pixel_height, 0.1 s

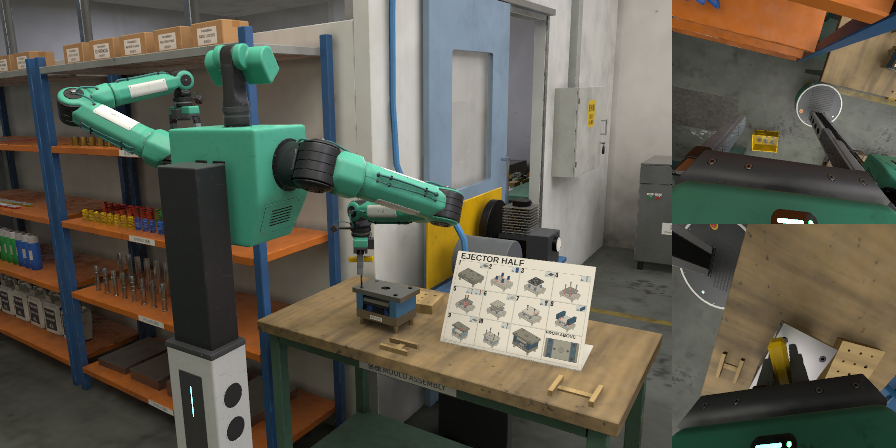R 61 577 1879, -4 100 1, 5 -1 100, 15. L -536 131 2059, 0 100 0, 82 0 -58, 110. Base. Camera 773, -1 22 98, 100 4 0

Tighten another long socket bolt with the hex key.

R359269196500558501485 L186140642500500500500 B500500500
